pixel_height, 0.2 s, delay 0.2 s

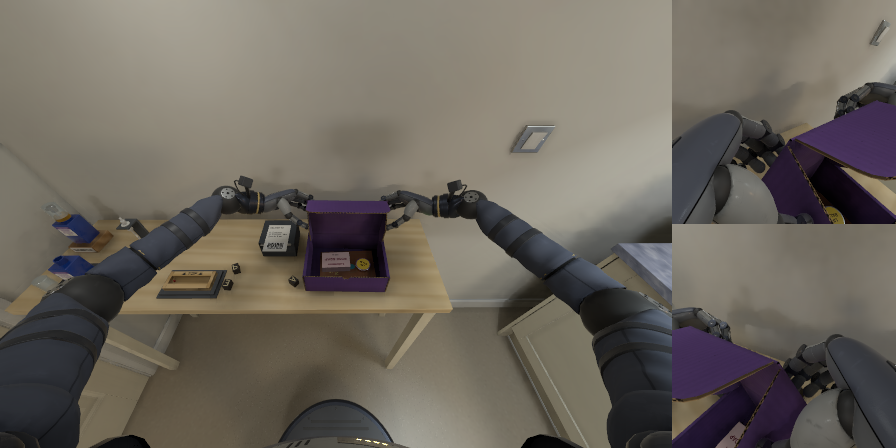R 135 450 463, -80 54 -27, -39 -11 92, 55, tips 15 12 124, 21 81 126, 4 82 125, -13 82 122, -27 84 109. L -73 449 467, 78 53 -32, -44 9 -90, 54, tips 15 -12 125, 21 -81 125, 4 -81 125, -12 -82 121, -28 -84 109. Base. Head 0 46. Camera 648, 0 72 70, 100 0 0

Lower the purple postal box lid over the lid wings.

R382227181525501500498t501502500m500500500l500501500 L309226182525500499499t501499500i500501500m500500500l500500500 B500500500 E501500
